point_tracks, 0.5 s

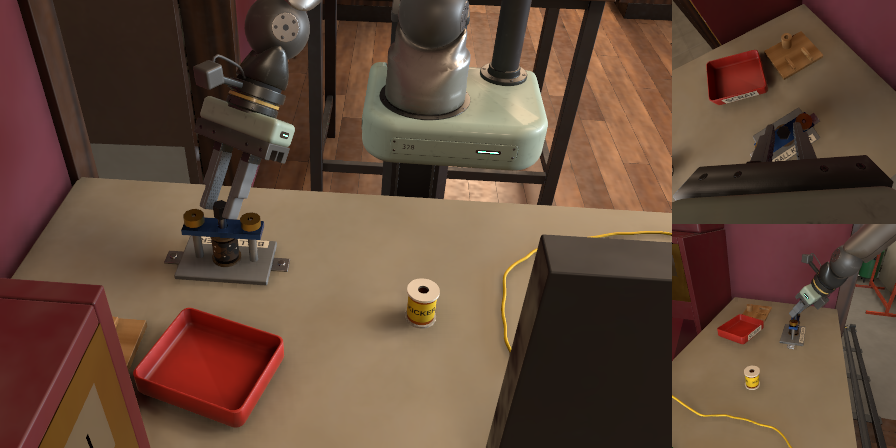R -142 -24 831, -32 94 13, -84 -35 42, 26. Camera 601, 1 -78 -63
0: (249.7, 110.0, 0.815)
1: (234.1, 209.6, 0.821)
2: (205.7, 197.1, 0.841)

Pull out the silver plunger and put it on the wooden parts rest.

0: (249.7, 112.2, 0.817)
1: (226.5, 208.1, 0.828)
2: (214.0, 202.7, 0.836)
